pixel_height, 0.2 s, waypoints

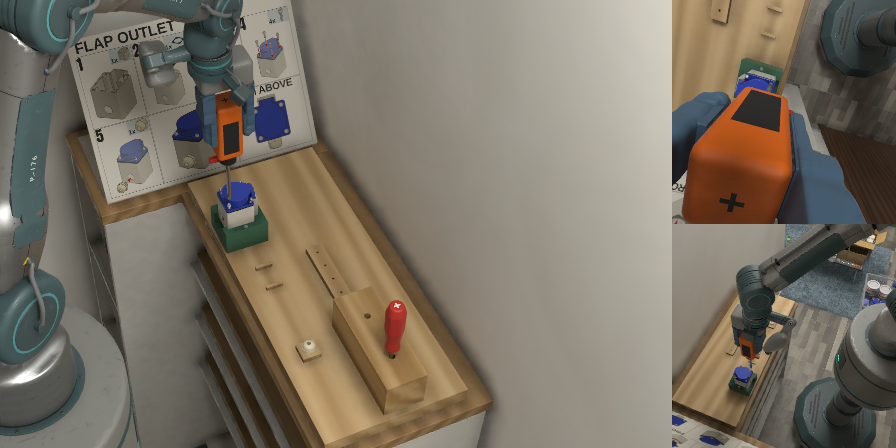R -138 1203 1281, 0 100 0, -90 0 -43, 41. Base. Camera 1503, 3 74 67, 100 -4 0

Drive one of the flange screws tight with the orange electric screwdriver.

R213135297500500500490 B500500500
